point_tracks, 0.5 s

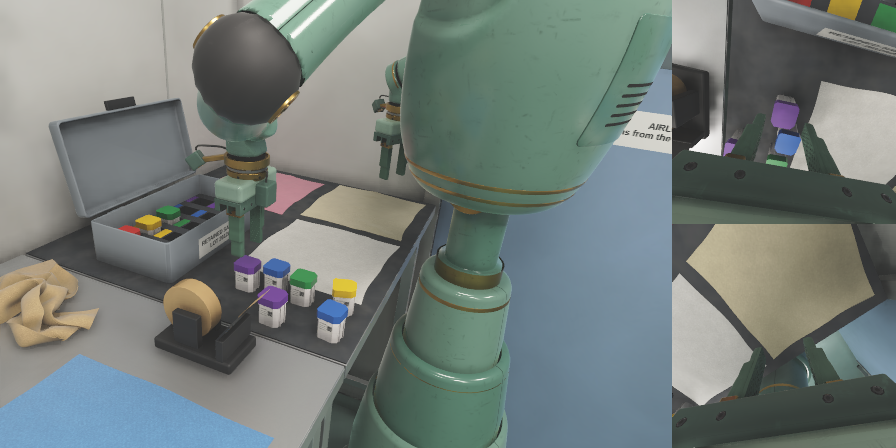R 129 -120 1054, -9 90 42, 72 -23 66, 49. L -149 30 773, -8 90 43, 37 -37 85, 47. Base. Camera 455, 9 -90 -42
0: (399.3, 118.1, 1.004)
1: (381.9, 173.1, 1.031)
2: (401.2, 168.3, 1.076)
10: (246.2, 172.9, 0.722)
11: (256.6, 233.0, 0.802)
12: (235.2, 249.1, 0.745)
base: (0.000, 0.000, 0.000)

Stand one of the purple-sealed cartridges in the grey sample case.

0: (399.3, 118.1, 1.004)
1: (381.8, 173.1, 1.031)
2: (401.1, 168.3, 1.077)
10: (246.4, 181.7, 0.729)
11: (256.7, 240.4, 0.809)
12: (235.4, 256.9, 0.751)
